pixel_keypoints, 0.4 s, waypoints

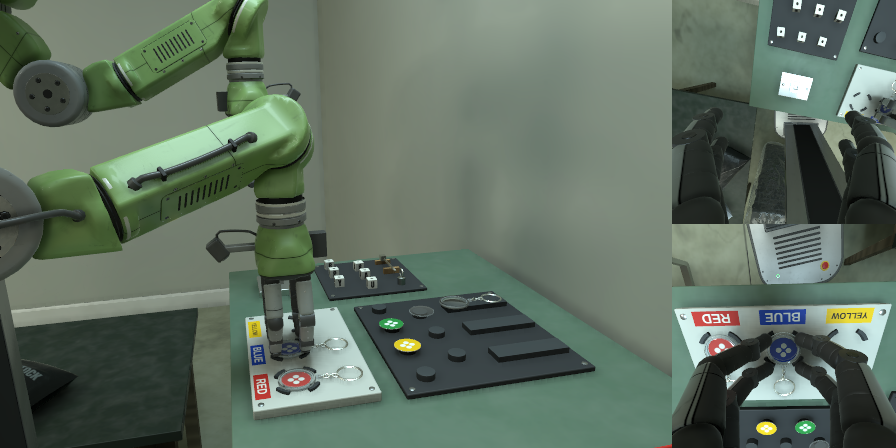R -61 143 655, 3 97 25, -21 -24 95, 23, tips 19 -20 146, 18 19 147, -18 20 147, -18 -20 146. L -142 -88 874, 3 97 25, 37 22 -90, 126, tips 18 74 147, 18 -74 147, -18 -74 147, -18 74 147. Base. Camera 319, -3 -97 -25

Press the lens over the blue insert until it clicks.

R447531500454674509451657492t500506500i500494500m500494500r500506500 L411314500426430500407414500 B500500500
